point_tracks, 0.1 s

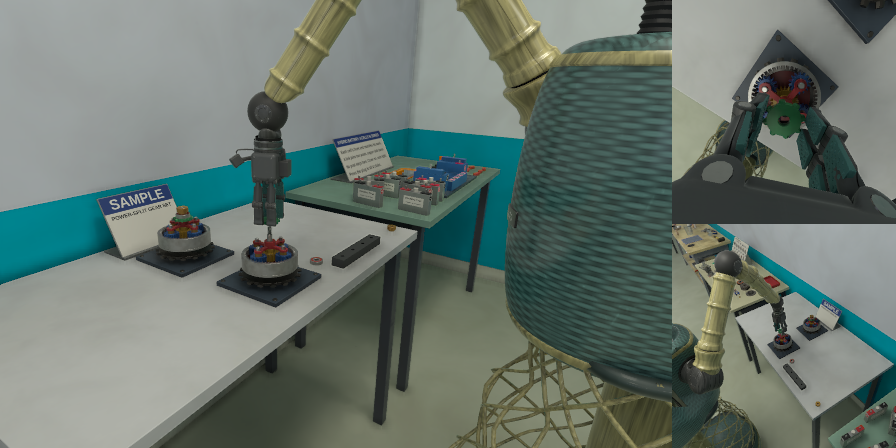R -155 -23 991, -4 94 33, 17 -32 93, 47. Base. Camera 483, 3 -94 -33
0: (267.6, 162.0, 0.951)
1: (263.6, 217.6, 0.960)
2: (272.7, 208.9, 1.022)
base: (0.000, 0.000, 0.000)

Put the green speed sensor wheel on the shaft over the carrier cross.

0: (267.6, 163.4, 0.953)
1: (264.3, 218.2, 0.965)
2: (272.0, 210.8, 1.019)
